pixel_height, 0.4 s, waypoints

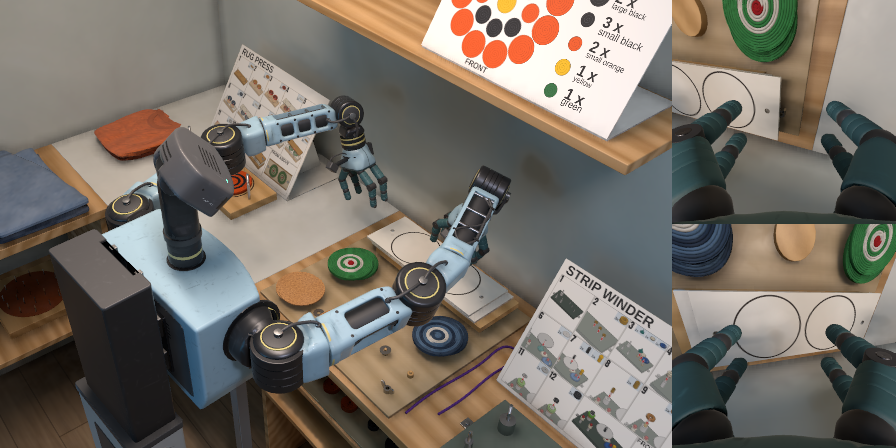R 276 1097 1285, -19 95 25, -64 -31 70, 78, tips 19 -47 131, 19 47 131, -19 47 131, -19 -47 131. L 84 1113 1501, 23 95 -20, -63 30 71, 78, tips 19 47 131, 19 -47 131, -19 -47 131, -19 47 131. Base. Camera 1257, 1 63 78, 100 -1 0

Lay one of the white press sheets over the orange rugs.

R453246161500500500501t500499500i500501500m500500500r500499500 L364194144500500499500t500500500i500500500m500500500r500500500 B534465465
